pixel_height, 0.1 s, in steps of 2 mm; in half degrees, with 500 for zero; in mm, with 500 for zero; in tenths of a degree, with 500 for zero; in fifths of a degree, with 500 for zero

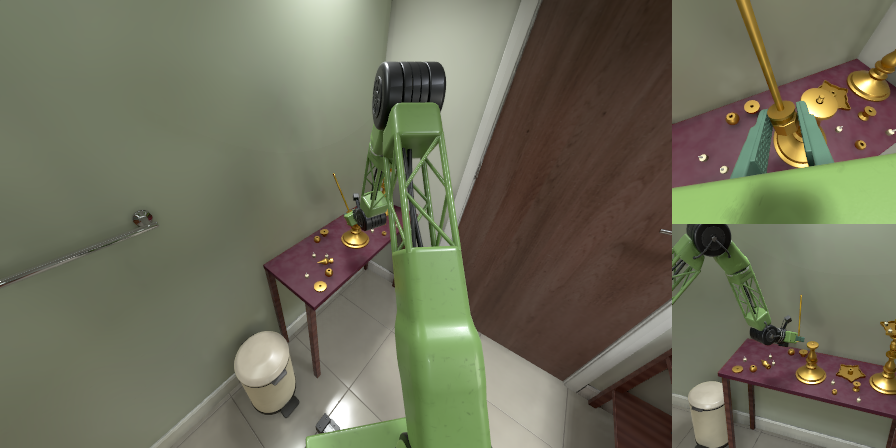R 64 608 937, -28 48 83, 86 -26 44, 31. Base. Head -9 35. Camera 1504, 0 58 81, 100 0 0

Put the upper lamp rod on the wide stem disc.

R351209454509506514470 B500500500 E501500
